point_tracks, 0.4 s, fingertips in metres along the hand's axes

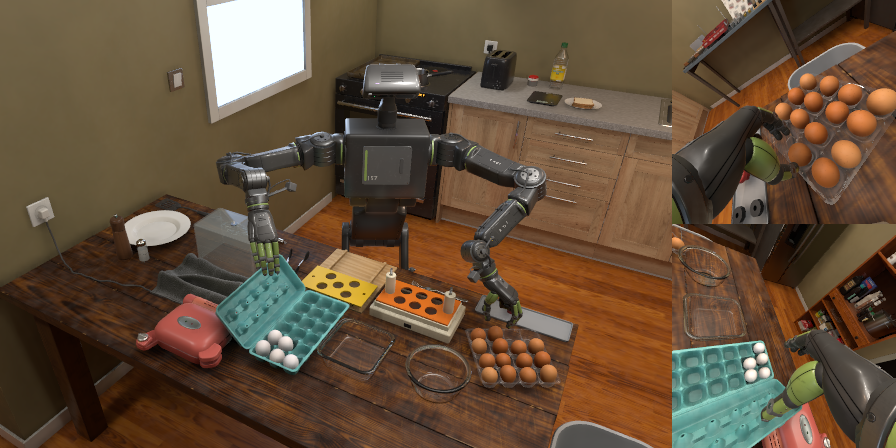R -182 96 1489, 0 86 52, 29 49 -82, 96, tips 15 -12 123, 21 106 124, 4 106 125, -13 107 122, -28 104 102. L 480 283 1571, -5 90 43, -91 -22 34, 45, tips 15 -17 125, 24 -76 125, 6 -77 125, -10 -41 66, -21 -39 60. Base. Camera 1910, 1 -86 -52
0: (266.7, 220.3, 1.427)
1: (266.0, 246.3, 1.536)
2: (273.9, 268.9, 1.441)
3 thumb: (0.015, -0.012, 0.123)
4 index: (0.021, 0.106, 0.124)
5 middle: (0.004, 0.106, 0.125)
6 ring: (-0.013, 0.107, 0.122)
7 little: (-0.028, 0.104, 0.102)
10: (505.6, 284.3, 1.519)
11: (486.7, 315.9, 1.582)
12: (509.2, 322.1, 1.560)
13 thumb: (0.015, -0.017, 0.125)
14 index: (0.024, -0.076, 0.125)
15 middle: (0.006, -0.077, 0.125)
16 ring: (-0.010, -0.041, 0.066)
17 little: (-0.021, -0.039, 0.060)
base: (0.000, 0.000, 0.000)

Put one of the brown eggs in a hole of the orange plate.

0: (266.7, 220.5, 1.427)
1: (266.0, 246.4, 1.536)
2: (273.9, 269.1, 1.441)
10: (504.1, 288.5, 1.527)
11: (484.7, 319.6, 1.590)
12: (508.6, 326.2, 1.566)
13 thumb: (0.015, -0.015, 0.125)
14 index: (0.024, -0.079, 0.125)
15 middle: (0.006, -0.080, 0.125)
16 ring: (-0.010, -0.041, 0.065)
